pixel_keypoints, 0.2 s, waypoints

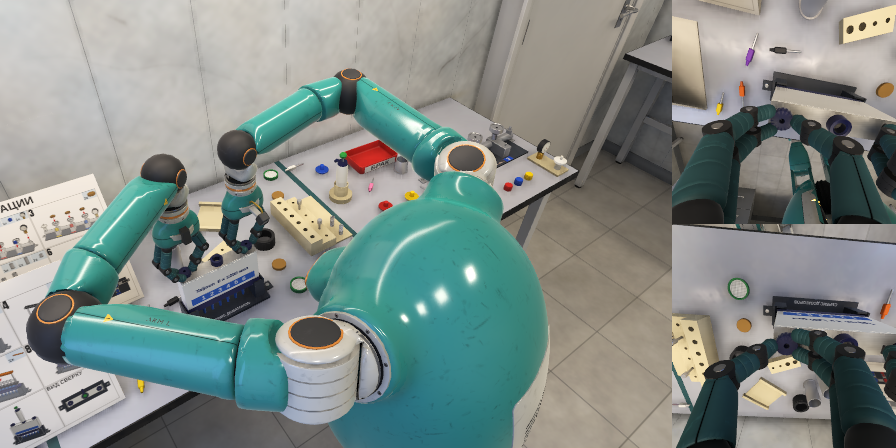R -191 37 1061, -5 74 67, -73 44 -53, 14, tips 0 -15 145, 12 16 146, -12 16 146. L -303 91 995, -5 74 67, 72 -44 54, 14, tips 0 16 146, 12 -17 147, -12 -14 146. Base. Camera 924, 4 -74 -67

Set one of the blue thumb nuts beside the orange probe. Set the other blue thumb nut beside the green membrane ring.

R405460501410519499410529502t500511495i500491496m500491497 L339499500349559498348571502t500483492i500513495m500511495 B500500500
